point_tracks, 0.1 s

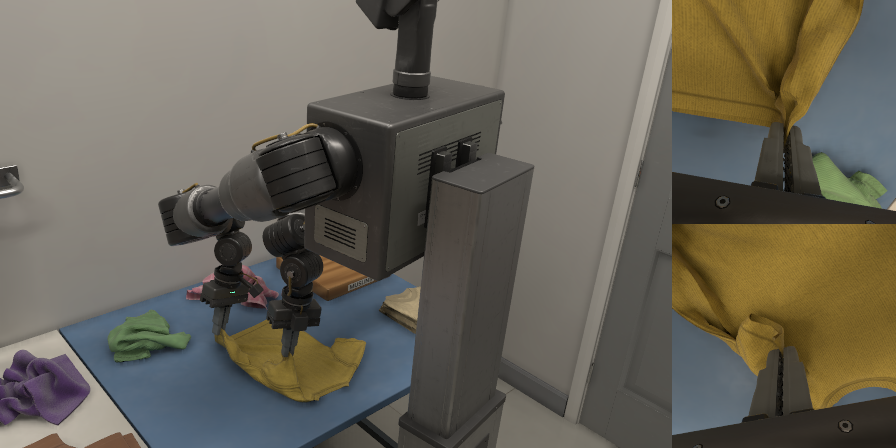R -109 287 1494, -17 92 35, 90 0 43, 2. L -285 255 1600, -21 95 24, -65 5 -76, 4. Base. Camera 1755, 4 -91 -41
0: (294.8, 303.1, 1.452)
1: (282.3, 349.8, 1.489)
2: (291.4, 349.0, 1.499)
10: (226.1, 282.3, 1.571)
11: (214.0, 328.8, 1.591)
12: (221.7, 327.0, 1.609)
base: (0.000, 0.000, 0.000)

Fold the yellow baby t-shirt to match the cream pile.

0: (300.3, 301.4, 1.454)
1: (287.1, 347.7, 1.492)
2: (296.0, 347.5, 1.500)
10: (229.7, 280.3, 1.578)
11: (215.8, 326.6, 1.594)
12: (222.7, 325.5, 1.611)
